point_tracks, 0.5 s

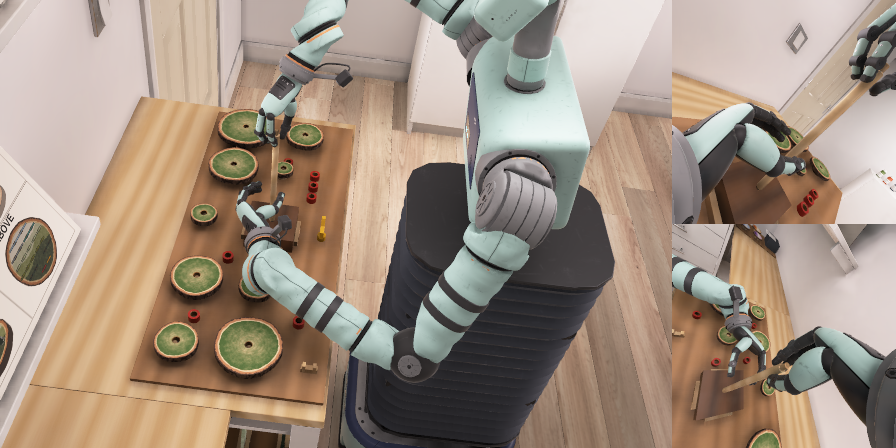R -110 -159 1277, -10 69 72, -70 46 -54, 13, tips 13 25 105, 20 49 106, 5 51 105. L -131 -62 1354, 41 -58 70, 91 35 -24, 36, tips 13 -14 105, 18 -63 106, 4 -63 106. Base. Camera 1083, 10 -69 -72
0: (278.0, 81.6, 1.191)
1: (281.8, 132.6, 1.286)
2: (268.4, 139.6, 1.268)
3: (0.013, 0.025, 0.105)
4: (0.020, 0.049, 0.106)
5: (0.005, 0.051, 0.105)
10: (235.8, 227.2, 1.269)
11: (280.2, 196.0, 1.347)
12: (254.6, 186.1, 1.360)
13: (0.013, -0.014, 0.105)
14: (0.018, -0.063, 0.106)
15: (0.004, -0.063, 0.106)
base: (0.000, 0.000, 0.000)

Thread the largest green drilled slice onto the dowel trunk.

0: (277.9, 81.9, 1.190)
1: (279.8, 134.6, 1.282)
2: (270.8, 138.2, 1.272)
3: (0.013, 0.029, 0.105)
4: (0.020, 0.048, 0.105)
5: (0.005, 0.046, 0.106)
10: (236.3, 231.3, 1.242)
11: (288.9, 208.8, 1.326)
12: (243.9, 192.8, 1.348)
13: (0.013, 0.005, 0.105)
14: (0.018, -0.084, 0.106)
15: (0.004, -0.084, 0.106)
